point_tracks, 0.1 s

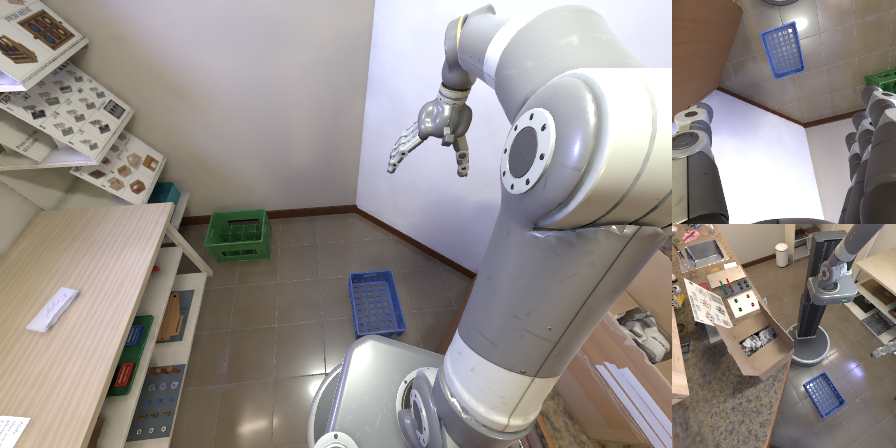R 243 -158 674, 1 59 80, -97 -19 14, 152, tips 0 -92 176, 30 90 178, 0 90 178, -30 90 178. Base. Camera 1765, 0 -59 -81
0: (441.5, 122.0, 0.577)
1: (460.3, 168.4, 0.661)
2: (393.9, 158.5, 0.686)
3: (0.000, -0.092, 0.176)
4: (0.030, 0.090, 0.178)
5: (0.000, 0.090, 0.178)
6: (-0.030, 0.090, 0.178)
base: (0.000, 0.000, 0.000)

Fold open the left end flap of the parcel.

0: (441.9, 122.0, 0.577)
1: (460.6, 168.4, 0.661)
2: (394.1, 158.4, 0.686)
base: (0.000, 0.000, -0.070)
